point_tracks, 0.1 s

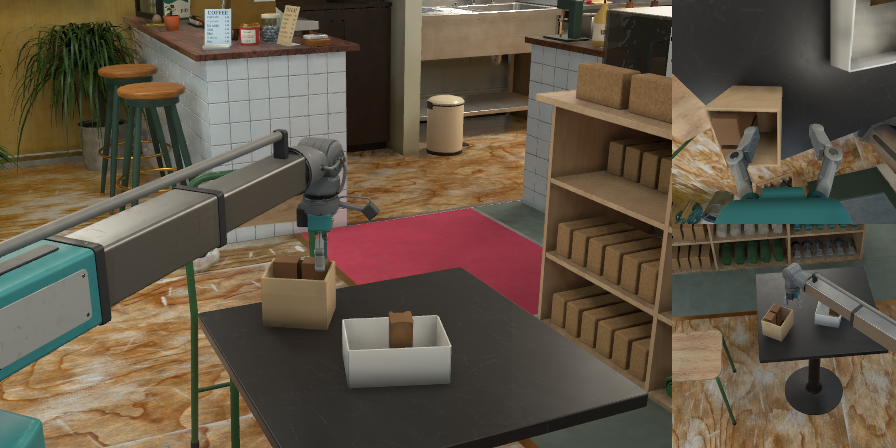R -26 68 1548, 2 95 33, -8 33 -94, 54. Camera 712, -1 -94 -33
0: (319.3, 197.4, 1.509)
1: (322.7, 252.8, 1.583)
2: (318.7, 267.8, 1.513)

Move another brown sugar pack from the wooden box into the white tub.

0: (302.1, 190.6, 1.550)
1: (306.6, 244.8, 1.625)
2: (300.6, 259.1, 1.555)
